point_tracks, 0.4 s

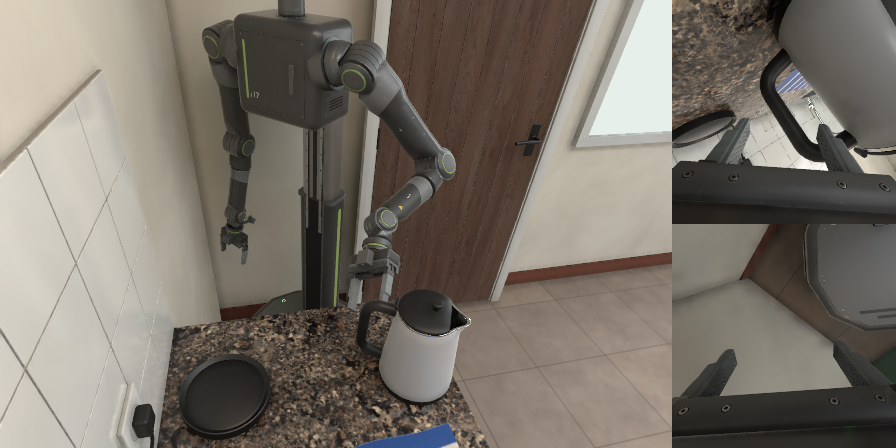R -431 129 1705, -17 83 53, 80 43 -41, 110. L 69 176 893, -20 85 -50, 74 -20 -64, 75. Camera 1688, 4 -82 -57
0: (233.6, 230.2, 1.641)
1: (221.8, 246.7, 1.731)
2: (243.5, 260.9, 1.678)
10: (374.4, 254.5, 0.952)
11: (384.1, 300.9, 0.862)
12: (349.7, 304.3, 0.923)

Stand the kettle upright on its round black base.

0: (233.6, 230.3, 1.641)
1: (221.8, 246.7, 1.732)
2: (243.5, 260.9, 1.678)
10: (371.9, 269.5, 0.933)
11: (381.6, 318.7, 0.843)
12: (346.7, 320.9, 0.904)
